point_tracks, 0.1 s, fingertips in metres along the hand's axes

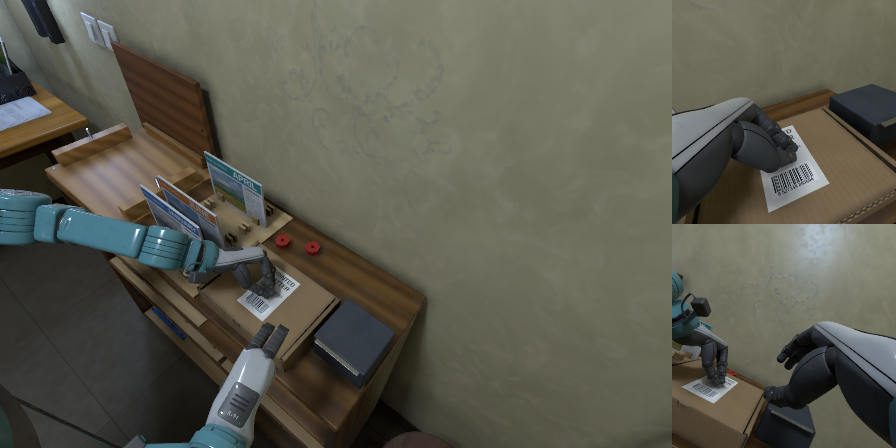R -111 189 526, 3 -6 100, 51 -86 -7, 40, tips 15 19 124, 21 74 125, 4 74 125. L -140 139 726, 43 81 40, -63 59 -51, 0, tips 14 -39 124, 21 -48 125, 4 -48 123. Base. Camera 700, 6 -69 -72
0: (236.8, 390.5, 0.406)
1: (252.1, 364.2, 0.528)
2: (271.5, 331.2, 0.524)
3 thumb: (0.015, 0.019, 0.124)
4 index: (0.021, 0.074, 0.125)
5 middle: (0.004, 0.074, 0.125)
10: (236.9, 244.5, 0.678)
11: (264.5, 292.8, 0.721)
12: (271.5, 286.2, 0.731)
13 thumb: (0.014, -0.039, 0.124)
14 index: (0.021, -0.048, 0.125)
15 middle: (0.004, -0.048, 0.123)
base: (0.000, 0.000, 0.000)

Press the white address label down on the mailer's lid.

0: (237.2, 390.2, 0.407)
1: (252.6, 364.1, 0.529)
2: (272.0, 331.0, 0.525)
10: (236.8, 246.4, 0.680)
11: (263.8, 294.6, 0.724)
12: (270.8, 288.1, 0.734)
13 thumb: (0.014, -0.044, 0.122)
14 index: (0.022, -0.051, 0.125)
15 middle: (0.004, -0.049, 0.125)
